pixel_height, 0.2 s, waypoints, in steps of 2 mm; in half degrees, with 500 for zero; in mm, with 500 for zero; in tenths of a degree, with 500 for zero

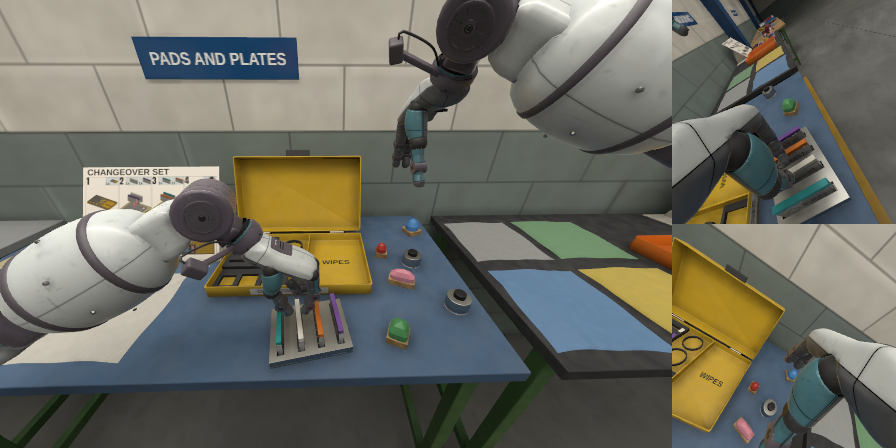R 154 128 481, 0 100 0, 0 0 100, 119, tips 21 -14 152, 30 130 154, 6 130 155. L -79 368 320, 0 100 1, -98 0 -20, 4, tips 21 -40 153, 24 -76 155, 9 -54 92. Base. Camera 1301, 0 48 88, 100 0 0

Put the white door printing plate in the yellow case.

L296308464500500500499t500500500i499500500m500500499
